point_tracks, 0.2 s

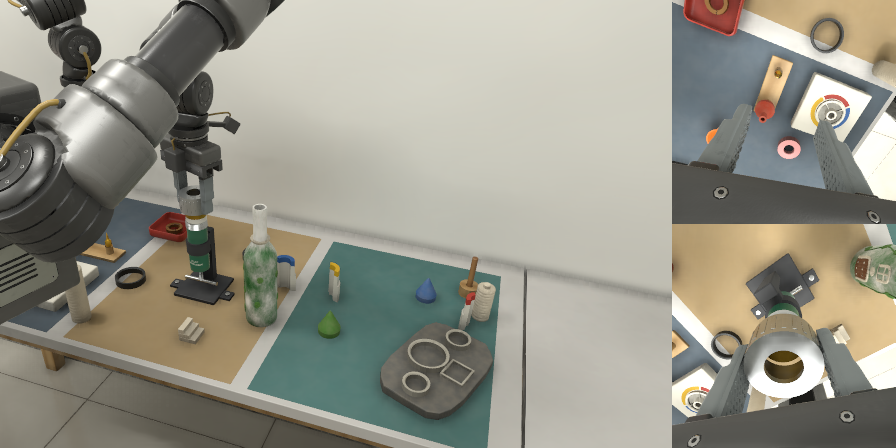R -261 -42 1030, -5 86 51, 80 34 -49, 56. L -473 -139 1088, -5 86 51, -16 50 -85, 55. Base. Camera 710, 5 -86 -51
0: (188.5, 139.5, 0.968)
1: (180.3, 193.6, 1.048)
2: (207.9, 206.8, 1.011)
10: (82.5, 91.9, 1.027)
11: (82.9, 159.7, 1.056)
12: (103.2, 144.7, 1.120)
base: (0.000, 0.000, 0.000)

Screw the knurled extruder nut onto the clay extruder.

0: (188.8, 142.2, 0.971)
1: (182.4, 196.8, 1.049)
2: (206.2, 208.4, 1.016)
10: (82.4, 91.9, 1.027)
11: (82.8, 159.6, 1.056)
12: (103.1, 144.7, 1.120)
